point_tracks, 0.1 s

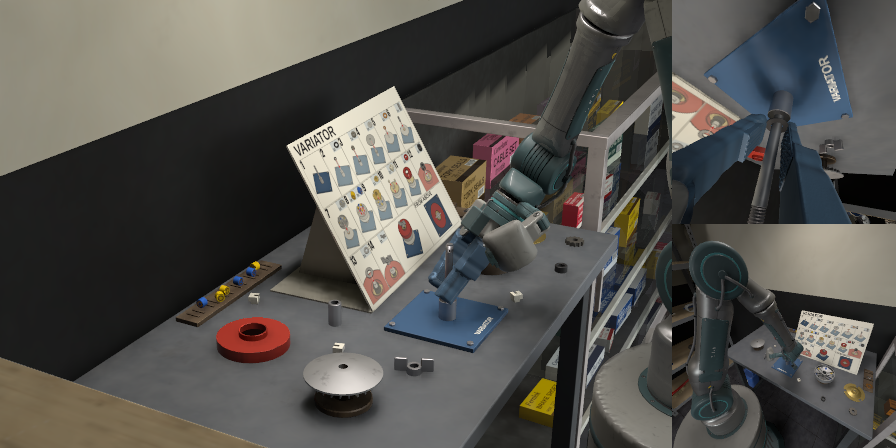R 170 106 1487, -58 80 12, 27 33 -90, 23. Base. Camera 719, -1 -93 -38
0: (491.3, 229.2, 1.473)
1: (439.5, 285.7, 1.506)
2: (449.9, 296.7, 1.468)
base: (0.000, 0.000, 0.000)

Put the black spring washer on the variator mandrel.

0: (491.6, 229.2, 1.472)
1: (438.6, 284.6, 1.511)
2: (451.4, 298.1, 1.463)
